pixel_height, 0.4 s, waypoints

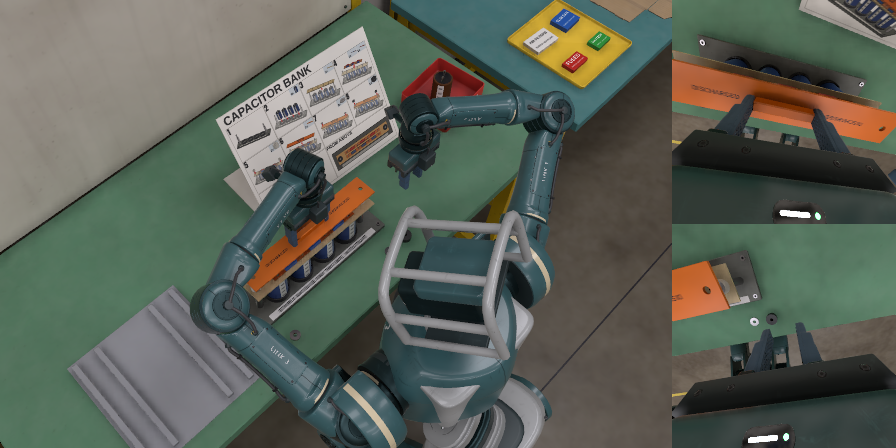R 144 1223 866, 1 100 0, 70 0 71, 33. L -76 1238 750, -1 100 -1, 71 1 70, 79. Base. Camera 1394, -1 85 52, 100 1 0

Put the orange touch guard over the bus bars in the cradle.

R410176171 L308230143500500500490 B500500500
